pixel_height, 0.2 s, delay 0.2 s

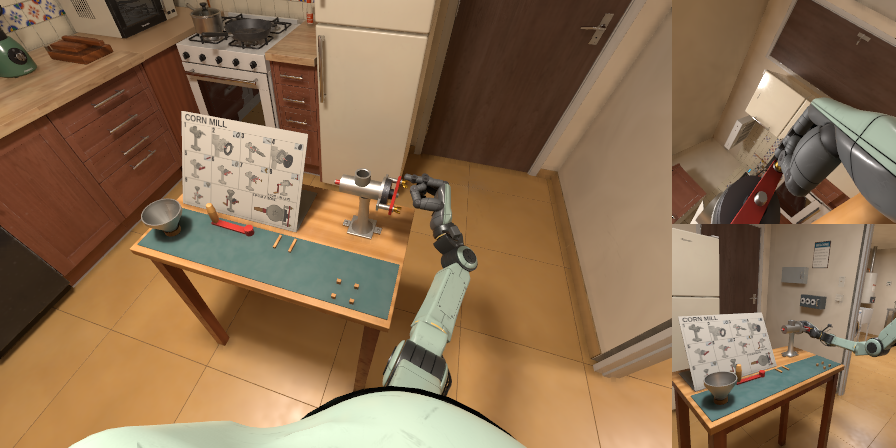R 208 566 665, -80 -19 56, 59 -25 77, 0, tips 27 52 97, 23 56 148, 8 53 89, -14 49 80. Base. Head 31 49. Camera 739, 0 75 66, 100 0 0

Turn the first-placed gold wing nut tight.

R406185149500500500500t500500500i499505502m500500500r500500500 B500500500 E499500
